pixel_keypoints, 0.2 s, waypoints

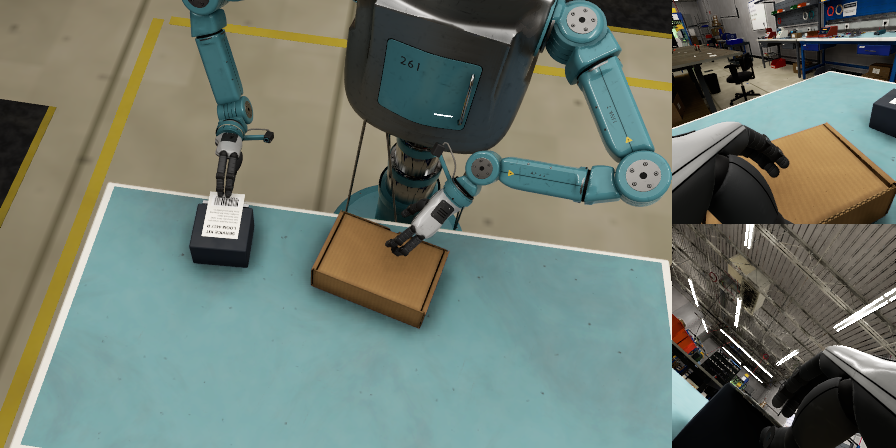R -238 -70 1540, -9 100 -3, 1 -3 -100, 22, tips 15 28 124, 21 65 125, 4 65 125. L 132 10 1467, -54 24 81, 39 -78 49, 68, tips 15 -5 124, 21 -88 125, 4 -88 125. Base. Camera 1365, 5 -52 -85

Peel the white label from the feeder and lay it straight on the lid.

R395373498392455500389453496t500500500i500500500m500500500 L600484501569482500555531500t500500500i500500500m500500500 B500500500
